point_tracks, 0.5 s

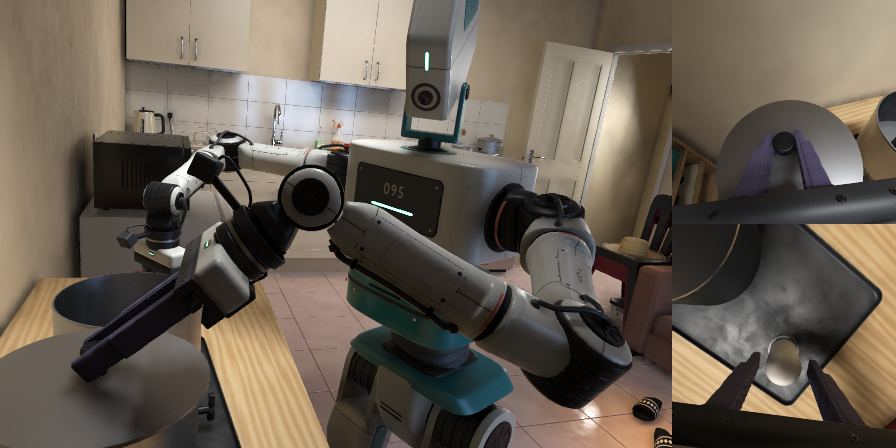R -358 200 1033, -10 96 25, -78 -23 58, 70. L -233 126 490, -81 58 0, -19 -27 94, 31. Base. Camera 585, 10 -96 -25
0: (161.5, 265.6, 1.003)
1: (173.7, 328.5, 1.007)
2: (148.2, 313.3, 1.060)
10: (196.0, 280.9, 0.490)
11: (101.9, 340.1, 0.514)
12: (88.6, 366.8, 0.466)
base: (0.000, 0.000, 0.000)

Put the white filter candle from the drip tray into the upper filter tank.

0: (161.8, 270.2, 1.006)
1: (167.9, 329.4, 1.022)
2: (153.8, 320.9, 1.051)
10: (196.5, 280.3, 0.490)
11: (98.5, 346.8, 0.500)
12: (93.2, 357.5, 0.480)
